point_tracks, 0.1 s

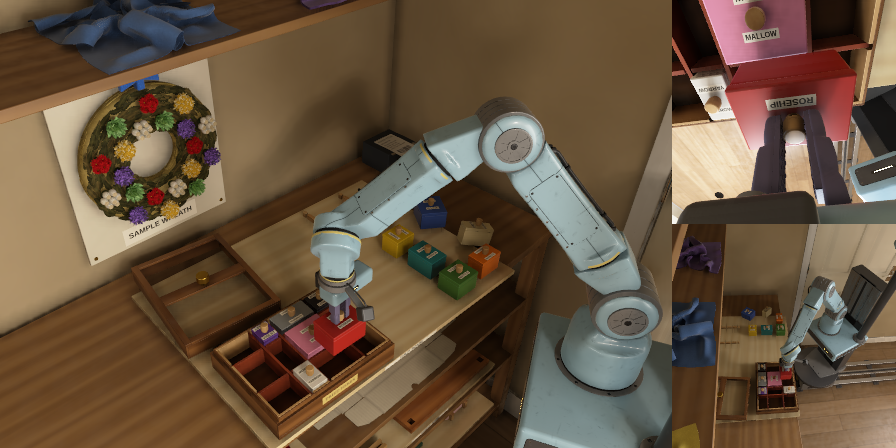R 2 176 1189, 0 79 61, 70 -44 56, 14. Camera 1015, 0 -80 -60
0: (336.0, 268.0, 1.115)
1: (329.9, 319.5, 1.179)
2: (342.4, 310.2, 1.198)

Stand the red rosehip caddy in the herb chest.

0: (332.9, 281.8, 1.102)
1: (329.4, 331.3, 1.169)
2: (337.0, 325.6, 1.181)
